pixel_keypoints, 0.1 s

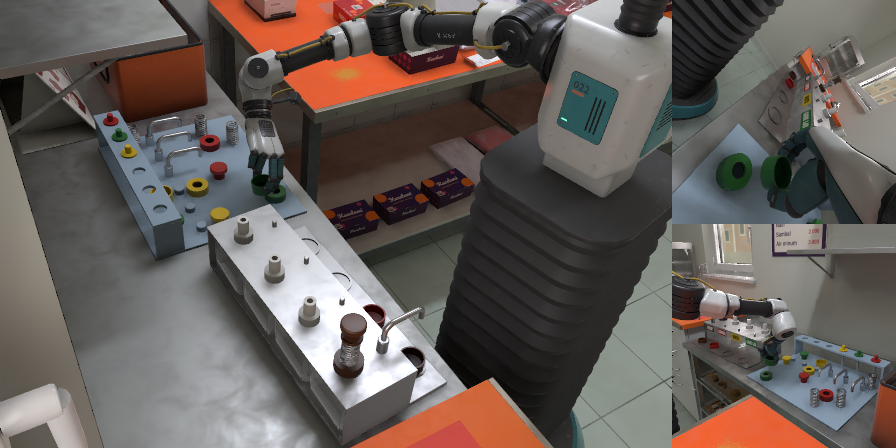R -165 -97 1527, -27 85 44, 52 52 -68, 44, tips 15 18 124, 24 76 125, 6 76 125, -10 42 56, -22 42 51. Base. Camera 1834, 7 -74 -67

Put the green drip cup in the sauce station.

R450379481432446475445461483t501513498i499493499m500494499r500500500l500500500 B500500500
